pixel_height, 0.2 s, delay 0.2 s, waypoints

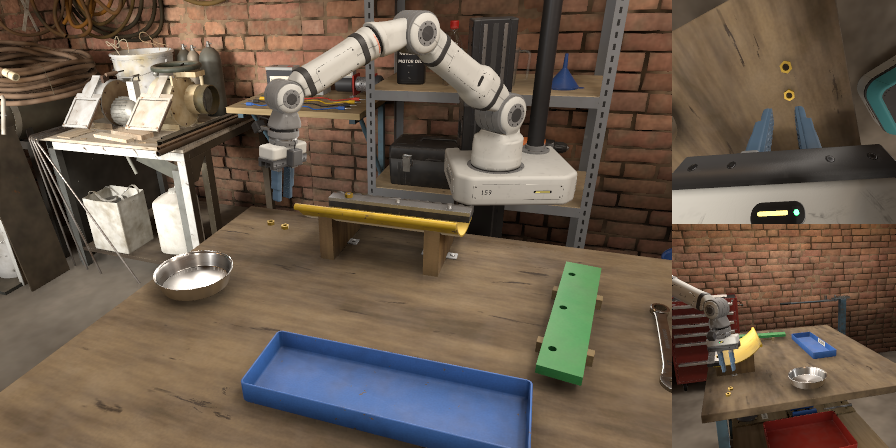R -144 440 1109, -10 99 -6, 60 10 79, 25. Base. Camera 529, -2 43 90, 100 4 0

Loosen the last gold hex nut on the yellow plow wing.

R305170147490509512500
